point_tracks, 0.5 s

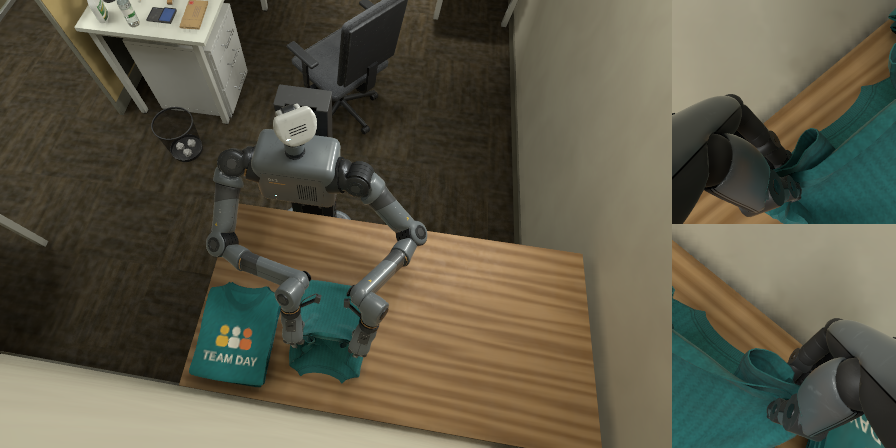R -124 387 1382, 7 37 92, -7 93 -37, 1, tips 17 38 123, 24 55 125, 6 56 124, -13 49 121. L 63 417 1372, -6 36 93, 29 -89 36, 0, tips 16 -35 124, 24 -51 125, 6 -52 125, -13 -48 122. Base. Camera 1557, 0 -41 -91
0: (293.6, 329.7, 1.271)
1: (299.6, 330.9, 1.386)
2: (299.0, 337.0, 1.379)
3: (0.017, 0.038, 0.123)
4: (0.024, 0.055, 0.125)
5: (0.006, 0.056, 0.124)
6: (-0.013, 0.049, 0.121)
10: (357.2, 340.6, 1.260)
11: (353.9, 340.6, 1.376)
12: (352.3, 346.4, 1.368)
13: (0.016, -0.035, 0.124)
14: (0.024, -0.051, 0.125)
15: (0.006, -0.052, 0.125)
16: (-0.013, -0.048, 0.122)
base: (0.000, 0.000, 0.000)

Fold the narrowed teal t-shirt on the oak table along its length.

0: (291.6, 345.3, 1.292)
1: (298.0, 342.6, 1.409)
2: (297.5, 348.5, 1.403)
3: (0.018, 0.052, 0.118)
4: (0.023, 0.045, 0.121)
5: (0.006, 0.050, 0.122)
10: (353.1, 355.9, 1.281)
11: (351.3, 352.0, 1.399)
12: (349.7, 357.7, 1.393)
13: (0.021, -0.072, 0.106)
14: (0.022, -0.029, 0.114)
15: (0.006, -0.041, 0.119)
16: (-0.012, -0.047, 0.121)
